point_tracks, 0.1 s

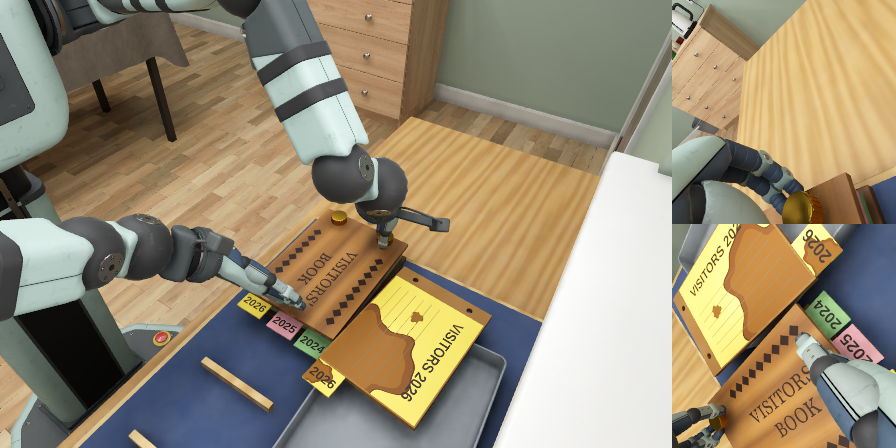R -57 32 625, 71 -45 54, 21 87 45, 25, tips 46 87 62, 22 121 81, 4 129 86, -15 119 85. L 78 19 752, -1 73 68, -16 67 -72, 21, tips 14 -22 104, 20 -57 105, 5 -55 105, -8 -34 53. Base. Camera 595, 1 -73 -68
0: (217.1, 294.2, 0.560)
1: (288.2, 232.4, 0.615)
2: (296.7, 260.7, 0.635)
3: (0.046, 0.087, 0.062)
4: (0.022, 0.121, 0.081)
5: (0.004, 0.129, 0.086)
6: (-0.015, 0.119, 0.085)
10: (389.7, 175.7, 0.670)
11: (381.6, 243.6, 0.737)
12: (383.8, 226.2, 0.767)
13: (0.014, -0.022, 0.104)
14: (0.020, -0.057, 0.105)
15: (0.005, -0.055, 0.105)
16: (-0.008, -0.034, 0.053)
base: (0.000, 0.000, 0.000)

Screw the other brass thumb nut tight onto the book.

0: (217.2, 296.2, 0.563)
1: (287.8, 233.7, 0.617)
2: (296.6, 263.5, 0.638)
3: (0.047, 0.087, 0.062)
4: (0.022, 0.122, 0.080)
5: (0.000, 0.135, 0.078)
6: (-0.015, 0.121, 0.082)
10: (389.0, 175.2, 0.672)
11: (377.6, 238.7, 0.746)
12: (386.4, 230.0, 0.761)
13: (0.013, -0.030, 0.102)
14: (0.020, -0.051, 0.104)
15: (0.005, -0.053, 0.104)
16: (-0.008, -0.034, 0.051)
